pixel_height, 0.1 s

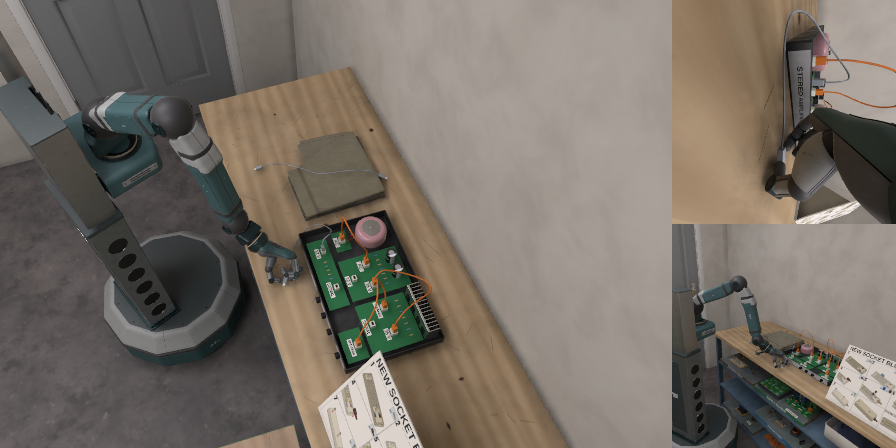R -143 1409 727, 13 71 -69, 98 -1 18, 11, tips 17 26 106, 18 60 108, 7 43 74. Base. Camera 1410, 0 83 55, 100 0 0

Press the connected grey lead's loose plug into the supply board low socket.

R285283000500500500498t500500500i500495500m500500500 B500500500
